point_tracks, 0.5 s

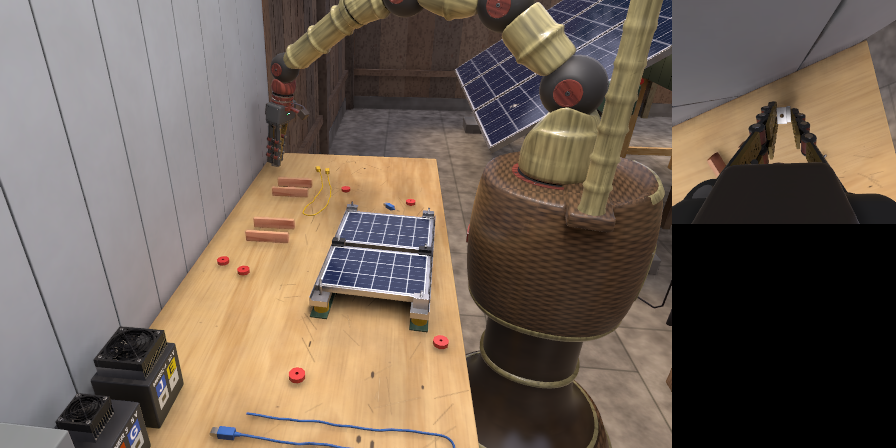R -185 -212 1514, -15 83 54, 47 -42 78, 21. Base. Camera 584, -1 -88 -47
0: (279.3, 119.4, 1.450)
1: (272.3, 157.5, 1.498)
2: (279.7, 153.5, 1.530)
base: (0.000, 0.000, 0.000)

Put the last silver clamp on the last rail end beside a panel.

0: (284.5, 123.6, 1.329)
1: (278.2, 164.5, 1.382)
2: (283.4, 161.1, 1.405)
